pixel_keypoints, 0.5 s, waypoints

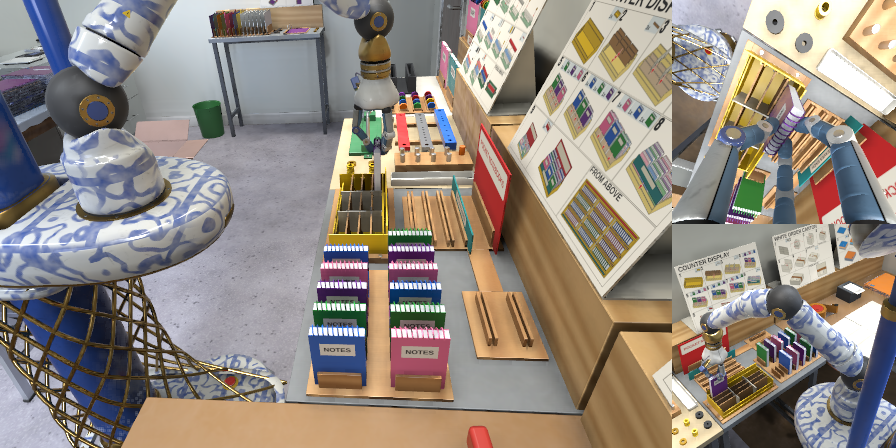R 92 -172 914, 9 83 56, 99 -2 -12, 19, tips 0 -14 148, 16 11 147, -16 11 148. Base. Camera 507, -6 -83 -55

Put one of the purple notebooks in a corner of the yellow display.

R540324528536404523547403525t500517491i495489496m505489496
